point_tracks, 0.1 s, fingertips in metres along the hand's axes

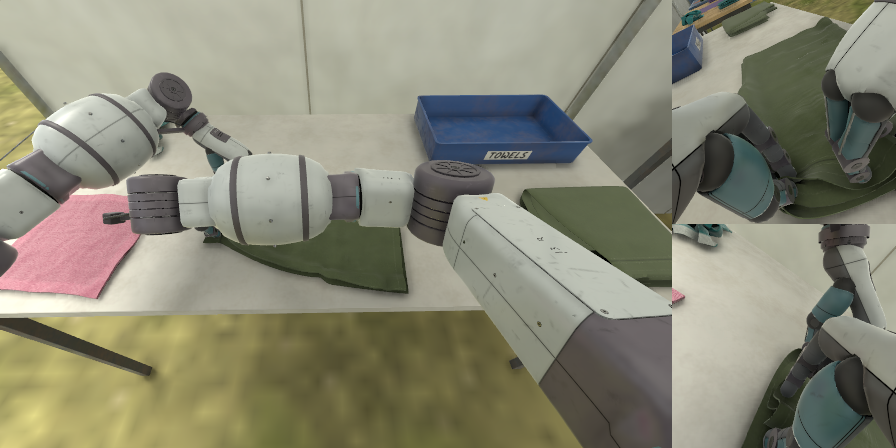R -287 -10 660, 0 53 85, -1 -85 53, 24, tips 21 26 153, 22 87 155, 9 54 93. L -260 -94 729, 1 76 65, -100 -4 6, 0, tips 23 -53 151, 29 -71 154, 6 -68 153. Base. Head 0 52. Camera 536, 0 -62 -78
0: (195.4, 187.3, 0.558)
1: (214.7, 226.7, 0.648)
2: (218.7, 211.5, 0.671)
3 thumb: (0.021, 0.026, 0.153)
4 index: (0.022, 0.087, 0.155)
5 middle: (0.009, 0.054, 0.093)
10: (225.9, 145.9, 0.651)
11: (234.3, 188.0, 0.729)
12: (241.6, 188.2, 0.728)
13 thumb: (0.023, -0.053, 0.151)
14 index: (0.029, -0.071, 0.154)
15 middle: (0.006, -0.068, 0.153)
base: (0.000, 0.000, 0.000)
head: (-0.001, 0.901)

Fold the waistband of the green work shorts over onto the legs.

0: (195.3, 189.0, 0.560)
1: (214.2, 230.4, 0.646)
2: (219.2, 211.3, 0.676)
3 thumb: (0.022, 0.016, 0.153)
4 index: (0.022, 0.089, 0.155)
10: (226.3, 147.3, 0.654)
11: (234.4, 189.1, 0.733)
12: (241.7, 189.4, 0.732)
13 thumb: (0.024, -0.070, 0.144)
14 index: (0.029, -0.057, 0.148)
15 middle: (0.006, -0.064, 0.151)
head: (-0.003, 0.901)
